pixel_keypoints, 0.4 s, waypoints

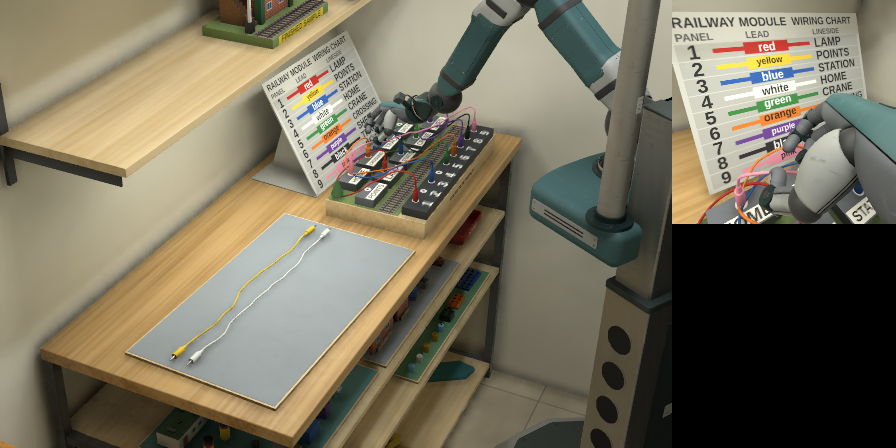R 77 -203 2509, -62 72 30, -24 -54 80, 11, tips 18 29 106, 18 65 107, 6 43 74. Base. Camera 2102, 0 -85 -52

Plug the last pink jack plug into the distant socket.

R552346511523407511519399509t500500500i500500500m500501499 B500500500
